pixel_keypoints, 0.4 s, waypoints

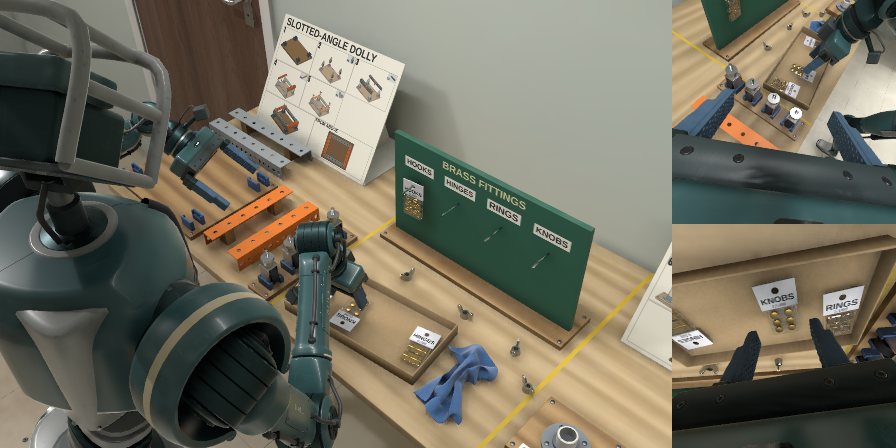R 21 136 1362, 26 52 81, -82 -33 47, 58. L -192 -77 1394, 79 60 12, -37 63 -69, 110. Base. Camera 1058, -6 -75 -65

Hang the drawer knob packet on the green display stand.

R497560509530616508497593508 L351384500 B500500500
